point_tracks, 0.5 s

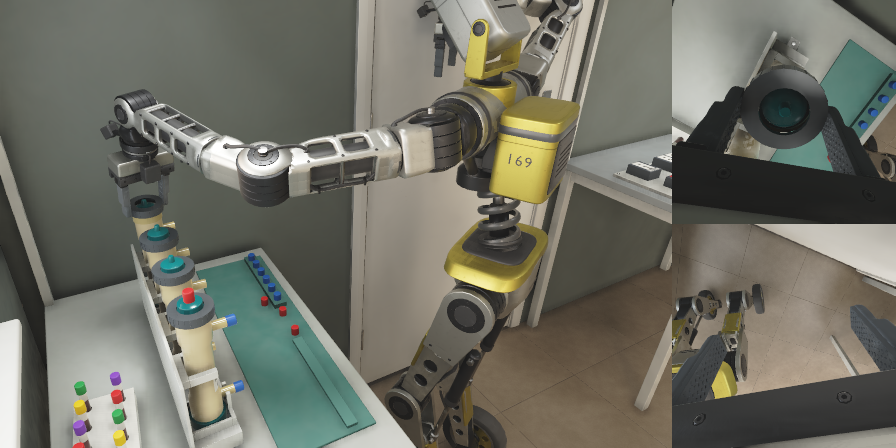R 298 -429 1367, 1 84 54, 47 -48 74, 110. L -388 -41 1022, -15 79 60, 71 -34 62, 68. Base. Camera 1503, 1 -88 -48
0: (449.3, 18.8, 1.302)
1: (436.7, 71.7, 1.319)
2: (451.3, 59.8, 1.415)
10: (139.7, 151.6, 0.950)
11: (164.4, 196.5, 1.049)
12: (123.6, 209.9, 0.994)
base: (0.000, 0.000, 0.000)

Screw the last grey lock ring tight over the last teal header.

0: (449.3, 18.9, 1.302)
1: (436.8, 71.8, 1.319)
2: (451.3, 59.8, 1.415)
10: (140.0, 153.8, 0.951)
11: (161.7, 199.4, 1.045)
12: (127.2, 210.9, 0.999)
